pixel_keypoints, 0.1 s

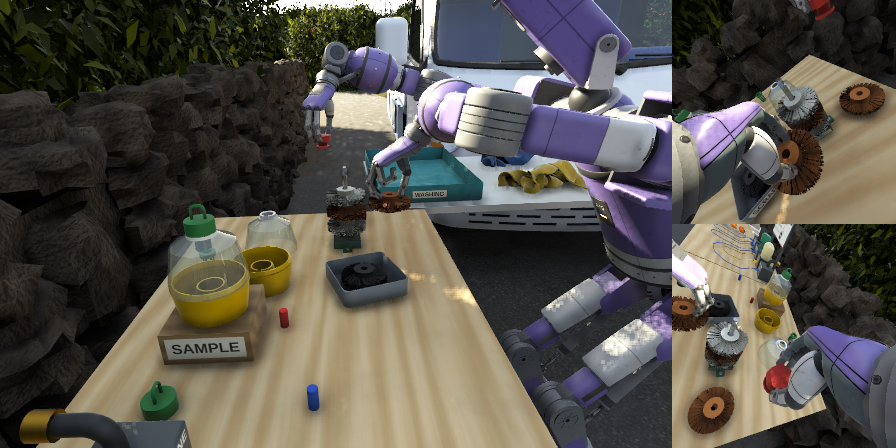R -39 -243 1137, 5 92 38, -56 34 -76, 37, tips 16 19 124, 25 71 126, 7 71 125, -10 43 56. L 128 -74 981, 5 92 38, 100 -3 -6, 35, tips 15 -21 124, 24 -72 125, 5 -71 125, -10 -42 56. Base. Camera 466, -5 -92 -38

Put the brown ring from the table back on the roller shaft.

R482300500490365495481369505t504541484i496478493m499479491r500500500 L541345493551422494534422494t504464487i497520494m500518493r500498499 B500500500
